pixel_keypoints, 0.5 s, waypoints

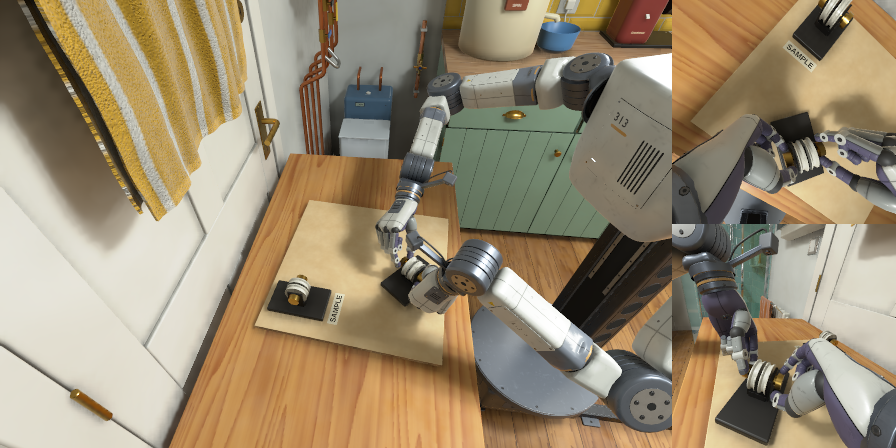R 156 81 849, 14 97 18, -74 22 -63, 17, tips 15 25 124, 15 69 125, 6 44 74, -10 41 66, -21 39 59. L 192 121 811, 17 -15 97, 51 -83 -22, 15, tips 15 -26 124, 15 -68 126, 7 -44 70, -10 -41 63, -22 -40 57. Camera 730, -4 -70 -71

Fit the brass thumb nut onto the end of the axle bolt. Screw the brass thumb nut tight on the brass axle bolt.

R567474525569550496564551505t500507500i500493500m500500500r500500500l501500500 L580629520586575501582585503t500494499i501510499m499500504r500500503l501501502
